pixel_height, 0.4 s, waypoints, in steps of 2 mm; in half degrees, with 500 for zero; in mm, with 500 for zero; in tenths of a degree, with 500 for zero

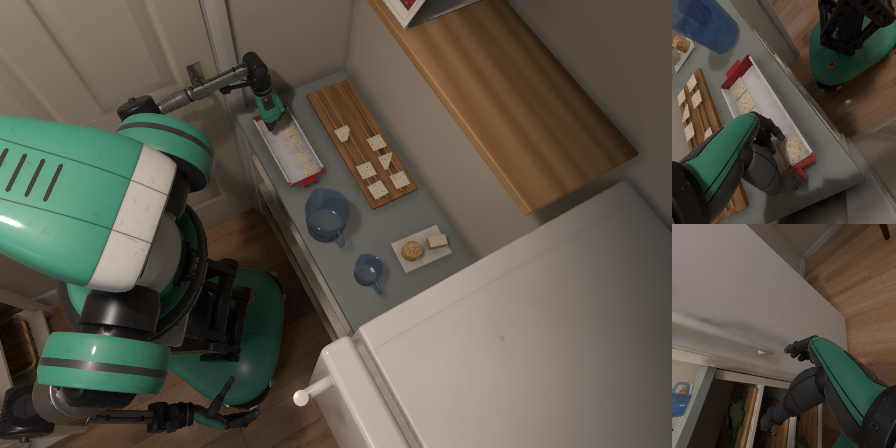R -163 1323 5, 74 11 66, 59 36 -72, 96, tips 15 -12 123, 21 106 124, 4 106 125, -13 107 122, -28 104 102. L -143 1203 838, -12 91 39, -46 -40 79, 38, tips 16 -10 124, 15 -83 125, 6 -44 74, -10 -40 66, -21 -39 59. Base. Camera 2089, 7 93 37, 100 -7 0

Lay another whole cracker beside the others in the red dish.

R243396383 L306133453487505482499t500500500i500500500m500500500r500500500l500500500 B500500500
